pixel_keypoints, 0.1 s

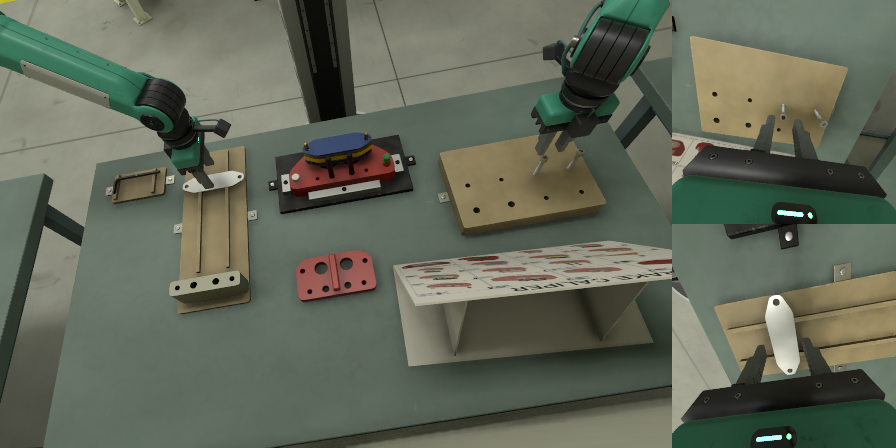R -290 -117 871, 11 45 88, 14 87 -47, 54. L 403 -146 721, 11 45 89, 98 -17 -4, 27. Base. Camera 1541, -11 -45 -89

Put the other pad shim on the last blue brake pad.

R347374507371405506371445506 L741312500725379500700385500 B500500500
